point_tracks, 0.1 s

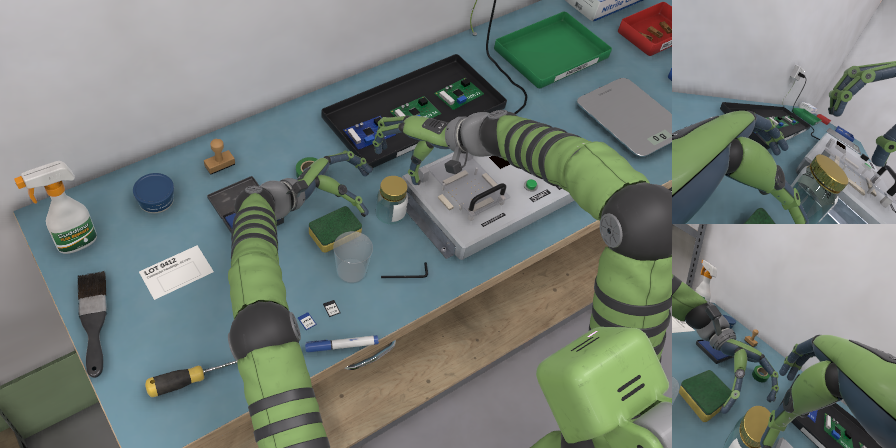R 124 -119 1473, -32 44 84, -72 -69 8, 79, tips 15 -6 144, 23 88 144, 6 88 143. L 57 -69 1562, 88 28 39, -6 88 -48, 84, tips 15 8 143, 23 -90 144, 6 -91 143. Camera 1248, 3 -61 -79
0: (424.7, 128.5, 1.373)
1: (417.2, 179.4, 1.469)
2: (380.3, 144.9, 1.477)
3: (0.015, -0.006, 0.144)
4: (0.023, 0.088, 0.144)
5: (0.006, 0.088, 0.143)
10: (311.1, 171.8, 1.515)
11: (361.4, 211.3, 1.537)
12: (363.7, 168.3, 1.587)
13: (0.015, 0.008, 0.143)
14: (0.023, -0.090, 0.144)
15: (0.006, -0.091, 0.143)

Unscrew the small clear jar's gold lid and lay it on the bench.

0: (414.9, 133.6, 1.387)
1: (412.8, 183.0, 1.485)
2: (373.8, 151.6, 1.494)
3: (0.015, -0.007, 0.143)
4: (0.023, 0.089, 0.144)
10: (312.2, 171.6, 1.517)
11: (362.4, 211.1, 1.539)
12: (364.8, 168.2, 1.589)
13: (0.015, 0.009, 0.143)
14: (0.023, -0.090, 0.143)
